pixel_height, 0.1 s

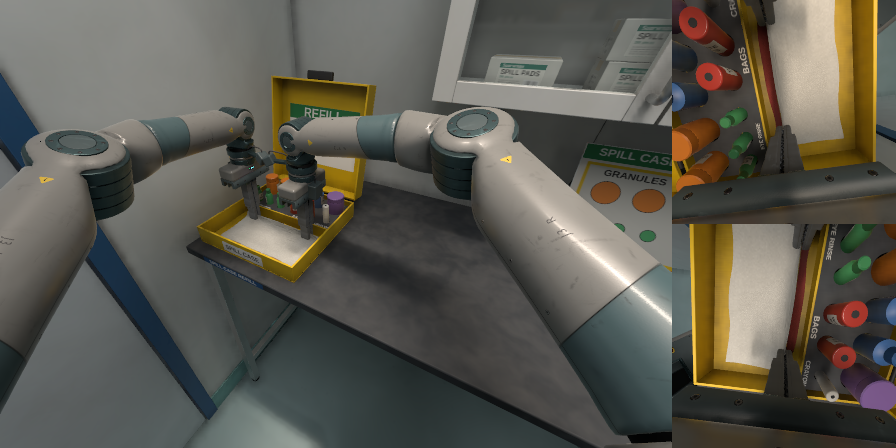R -78 447 566, 0 100 0, 49 0 87, 2. L -238 447 657, 0 100 0, -49 0 -87, 2. Base. Head -2 36. Camera 478, 0 59 81, 100 0 0

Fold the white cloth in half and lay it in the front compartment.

R306232031500500500512 L254213031500500500512 B500500500
